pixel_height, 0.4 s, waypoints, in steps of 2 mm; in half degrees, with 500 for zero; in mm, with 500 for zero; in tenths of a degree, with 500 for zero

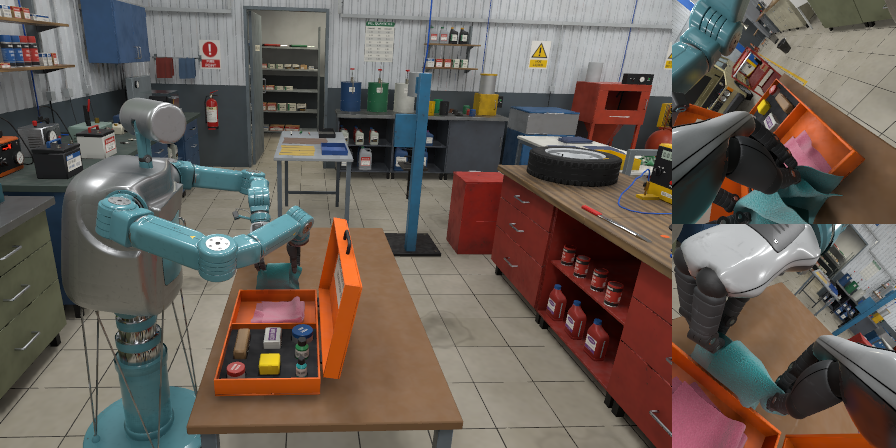R -114 648 1379, 0 100 2, -6 -1 100, 0, tips 14 33 126, 20 48 125, 5 49 126. L -223 646 1372, 12 99 -1, -5 2 100, 0, tips 16 -36 125, 20 -51 125, 4 -49 126. Base. Camera 1580, 1 34 94, 100 -3 0

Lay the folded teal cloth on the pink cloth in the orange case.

R293290446500500500499t502521493i499487495m500494496 L257290446500500500500t501481493i499509497m501509495 B500500500
